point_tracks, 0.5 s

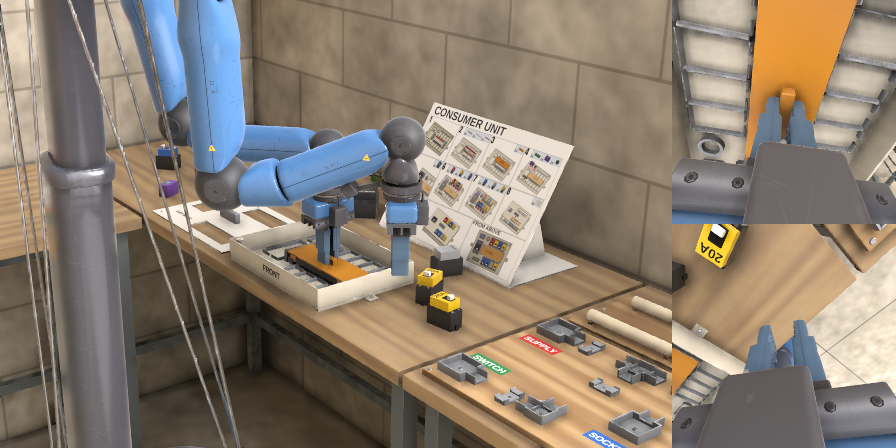R 109 70 1833, 0 93 36, -2 36 -93, 20. L -16 64 2134, 0 94 35, -81 20 -55, 11. Base. Camera 850, 0 -94 -35
0: (400.3, 197.9, 1.790)
1: (398.1, 259.5, 1.852)
2: (399.0, 268.6, 1.814)
10: (327.0, 198.0, 2.092)
11: (320.6, 256.6, 2.125)
12: (333.2, 253.2, 2.143)
base: (0.000, 0.000, 0.000)

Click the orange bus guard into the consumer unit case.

0: (400.4, 197.4, 1.790)
1: (398.3, 259.0, 1.852)
2: (399.1, 268.2, 1.814)
10: (327.0, 196.0, 2.092)
11: (313.8, 256.5, 2.116)
12: (339.9, 249.5, 2.151)
